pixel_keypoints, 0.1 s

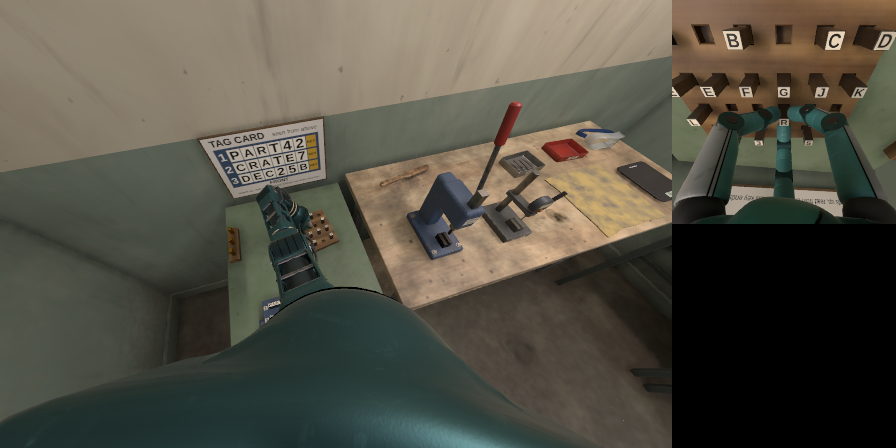R -153 19 913, -7 41 91, -100 -9 -4, 10, tips 0 -14 152, 12 7 152, -11 6 152. Base. Camera 823, 0 -54 -84

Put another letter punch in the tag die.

R459485495464505495460504496t500508497i491494495m509495495
